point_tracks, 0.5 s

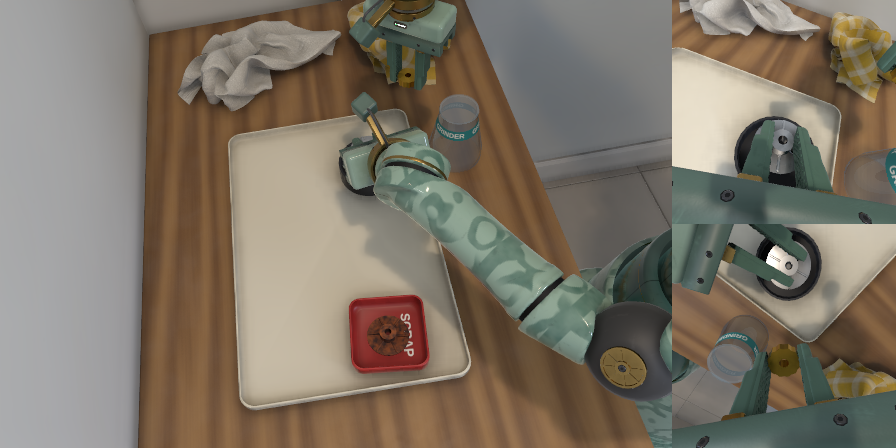R 102 -211 850, 9 53 84, -86 -39 33, 28. L 48 -120 885, -19 -33 92, 95 -31 9, 20. Base. Camera 766, -9 -53 -84
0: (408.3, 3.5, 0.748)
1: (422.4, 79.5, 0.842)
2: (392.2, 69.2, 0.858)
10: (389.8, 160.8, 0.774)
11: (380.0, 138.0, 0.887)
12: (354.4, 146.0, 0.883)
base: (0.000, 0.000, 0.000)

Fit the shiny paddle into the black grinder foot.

0: (408.4, 3.4, 0.748)
1: (413.6, 76.4, 0.846)
2: (400.9, 72.1, 0.853)
10: (389.4, 165.1, 0.782)
11: (373.3, 144.0, 0.894)
12: (360.7, 148.0, 0.892)
